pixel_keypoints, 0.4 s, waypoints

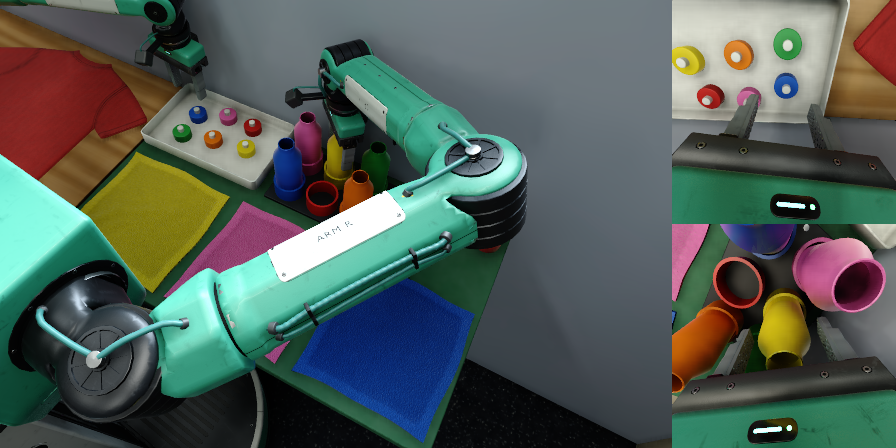R 8 -153 948, -5 51 86, -29 -83 48, 77. L -321 -300 1026, -3 52 86, -83 -50 27, 60. Base. Camera 841, 4 -51 -86

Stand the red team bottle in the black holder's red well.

R512278422 L339225500340283500367306500 B500500500
